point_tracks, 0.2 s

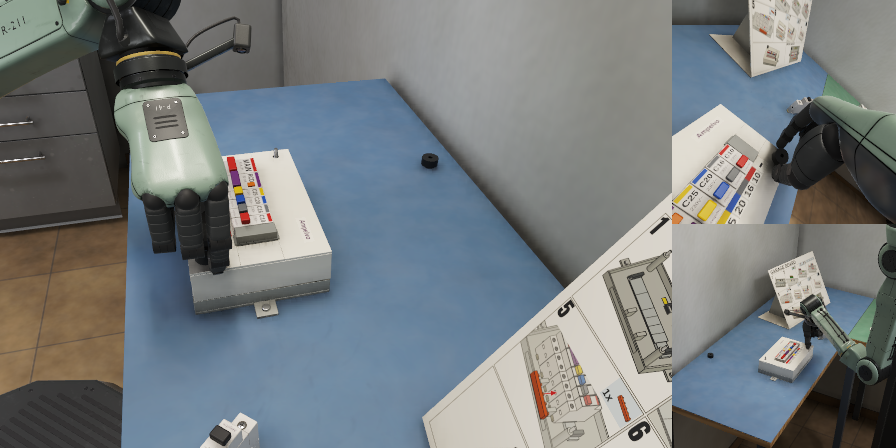R -135 24 568, -3 79 61, 35 58 -73, 15, tips 15 31 149, 26 77 151, 8 54 85, -13 51 75. Base. Camera 451, 3 -79 -61
0: (189.3, 144.5, 0.495)
1: (201.6, 236.1, 0.581)
2: (207.7, 256.9, 0.555)
3: (0.015, 0.031, 0.149)
4: (0.026, 0.077, 0.151)
5: (0.008, 0.054, 0.085)
6: (-0.013, 0.051, 0.075)
base: (0.000, 0.000, 0.000)

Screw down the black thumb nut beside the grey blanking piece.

0: (189.3, 144.6, 0.495)
1: (202.6, 239.8, 0.576)
2: (206.5, 253.2, 0.560)
3: (0.001, 0.041, 0.149)
4: (0.039, 0.069, 0.150)
5: (0.008, 0.054, 0.084)
6: (-0.013, 0.051, 0.074)
base: (0.000, 0.000, -0.001)
